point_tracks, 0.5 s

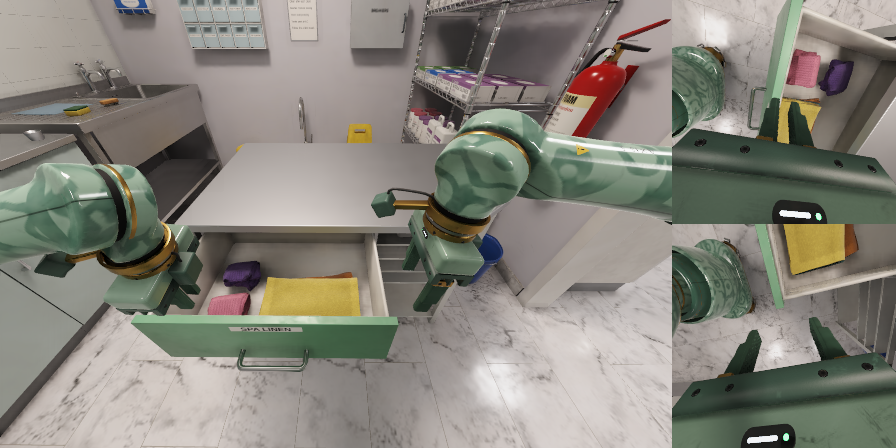R 127 94 359, -11 76 64, 0 -65 76, 66. L -242 118 368, -10 65 76, 0 -76 65, 14. Base. Head 0 40. Camera 1222, 0 -77 -64
0: (446.5, 225.5, 0.282)
1: (422.3, 306.6, 0.326)
2: (407.9, 261.0, 0.392)
10: (148.8, 255.9, 0.277)
11: (191.6, 285.4, 0.379)
12: (182.8, 305.2, 0.357)
base: (0.000, 0.000, 0.000)
head: (0.000, 0.697)

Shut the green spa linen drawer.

0: (446.1, 225.3, 0.283)
1: (422.1, 306.2, 0.327)
2: (407.8, 260.8, 0.393)
10: (149.4, 255.5, 0.278)
11: (191.9, 285.2, 0.379)
12: (183.2, 304.9, 0.358)
base: (-0.053, -0.001, 0.000)
